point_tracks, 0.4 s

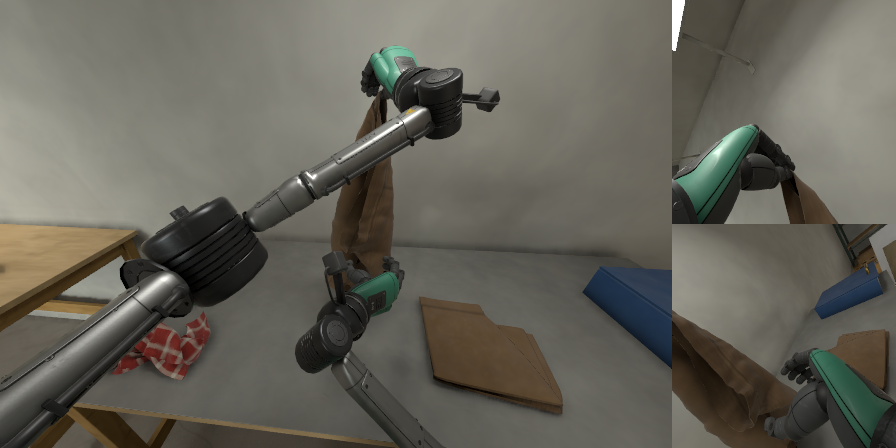R 70 85 479, -9 -26 96, 100 -3 8, 64, tips 15 7 124, 21 86 125, 4 86 125, -13 86 121, -28 89 109. L 97 -274 467, -22 -9 97, 9 99 11, 0, tips 12 -42 125, 22 -48 125, 2 -50 127, -13 -47 122, -28 -49 109. Base. Head 5 25. Camera 604, 0 -88 -47
0: (384.8, 294.7, 0.363)
1: (348.4, 263.6, 0.475)
2: (386.9, 261.8, 0.482)
3: (0.015, 0.007, 0.124)
4: (0.021, 0.086, 0.125)
5: (0.004, 0.086, 0.125)
6: (-0.013, 0.086, 0.121)
7: (-0.028, 0.089, 0.109)
10: (413.7, 54.9, 0.350)
11: (381.9, 96.7, 0.468)
12: (381.3, 86.6, 0.466)
13: (0.012, -0.042, 0.125)
14: (0.022, -0.048, 0.125)
15: (0.002, -0.050, 0.127)
16: (-0.013, -0.047, 0.122)
17: (-0.028, -0.049, 0.109)
base: (0.000, 0.000, 0.000)
head: (0.086, 0.437)

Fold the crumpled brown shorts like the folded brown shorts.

0: (345.9, 274.9, 0.403)
1: (330.9, 250.1, 0.523)
2: (367.1, 252.5, 0.515)
3: (0.015, 0.007, 0.125)
6: (-0.013, 0.087, 0.121)
7: (-0.027, 0.088, 0.109)
10: (413.9, 54.5, 0.350)
11: (382.0, 96.4, 0.468)
12: (381.4, 86.2, 0.465)
13: (0.020, -0.085, 0.102)
14: (0.019, -0.026, 0.114)
15: (0.006, -0.036, 0.119)
